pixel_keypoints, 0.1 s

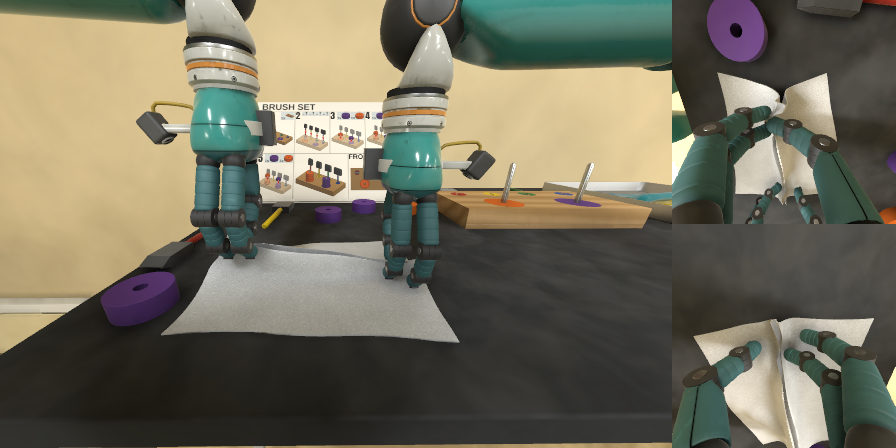R 75 48 271, 0 94 33, 2 33 -94, 33, tips 0 -34 145, 12 25 146, -12 7 147. L -103 17 258, -1 94 33, 1 -33 94, 0, tips 0 -10 140, 12 -21 145, -12 -21 145. Base. Head 0 20. Camera 155, 0 -94 -34

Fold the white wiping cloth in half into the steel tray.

R570409508556549486565573532t500509499i500494499m500494497 L395352502t500488491i500514495m500513495 B500500500
